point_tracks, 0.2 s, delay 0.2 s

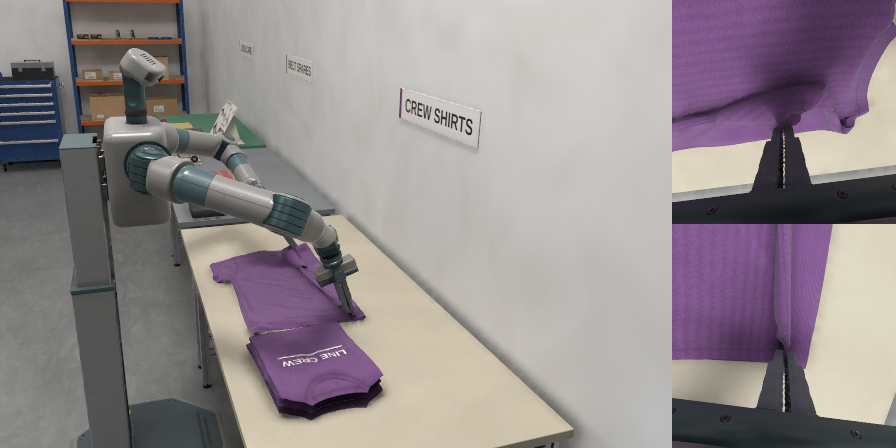R 40 267 2000, 29 87 41, 90 -39 19, 4. L -166 77 2408, 51 74 44, -32 -31 89, 4. Base. Camera 1750, 1 -94 -33
0: (336.7, 275.2, 1.951)
1: (344.2, 308.0, 1.997)
2: (350.9, 304.9, 2.002)
10: (274.8, 219.9, 2.355)
11: (291.1, 242.0, 2.419)
12: (292.7, 244.1, 2.398)
base: (0.000, 0.000, 0.000)

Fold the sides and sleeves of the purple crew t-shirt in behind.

0: (345.7, 268.9, 1.955)
1: (349.1, 303.1, 1.997)
2: (356.5, 300.5, 2.003)
10: (289.7, 208.3, 2.355)
11: (302.5, 233.1, 2.416)
12: (304.0, 234.9, 2.397)
